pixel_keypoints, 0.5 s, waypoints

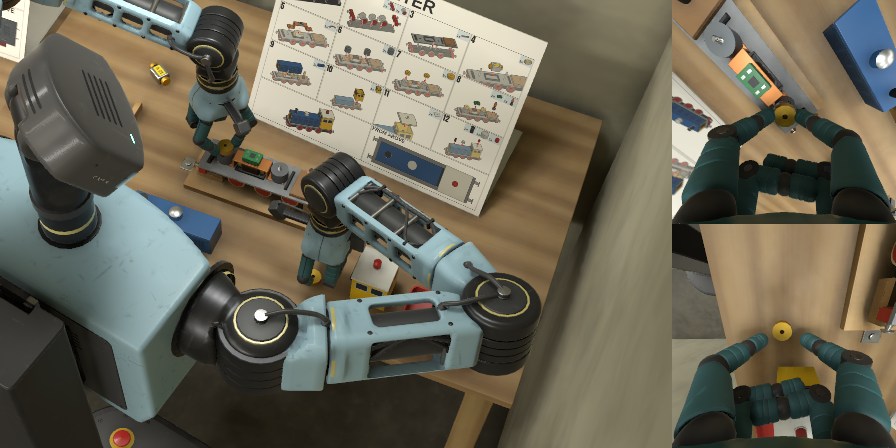R -14 67 1639, -6 54 84, 36 -78 52, 32, tips 19 -24 131, 19 24 131, -19 -19 81, -19 12 105. L -177 -137 1699, -6 53 85, -88 38 -29, 18, tips 18 18 132, 19 -16 132, -19 19 81, -19 -12 105. Base. Camera 1459, 6 -54 -84

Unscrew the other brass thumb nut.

R493501500482589499497543501i500501500m500498504r500509487 L375308493378390493376372494t500491497i500516493m500501504r500491487 B500500500
